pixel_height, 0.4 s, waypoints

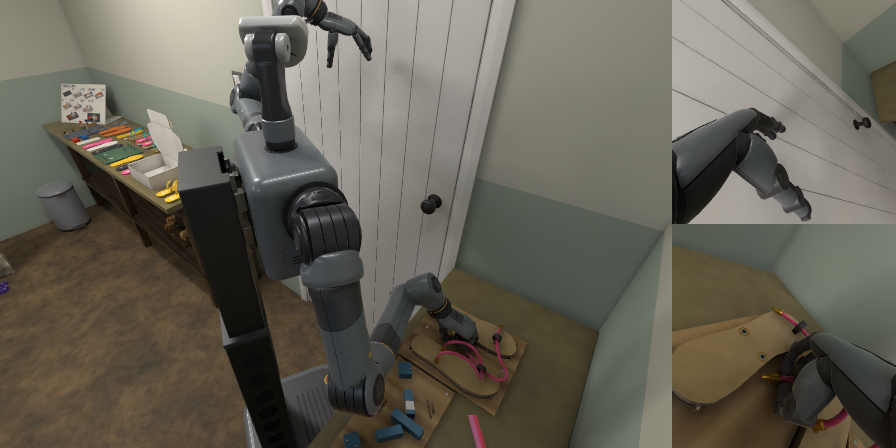R 316 847 590, 2 100 -6, 93 -4 -36, 4, tips 17 32 107, 25 60 109, 6 44 75, -13 40 67. L 32 189 1116, 19 95 27, -98 19 2, 96, tips 17 13 122, 29 -106 123, 6 -107 125, -18 -107 121. Base. Camera 848, -2 58 81, 100 3 0

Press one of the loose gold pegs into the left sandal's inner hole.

R456341002499501501501t500499502i500500500m500500500r500500500 L348058660 B500500500
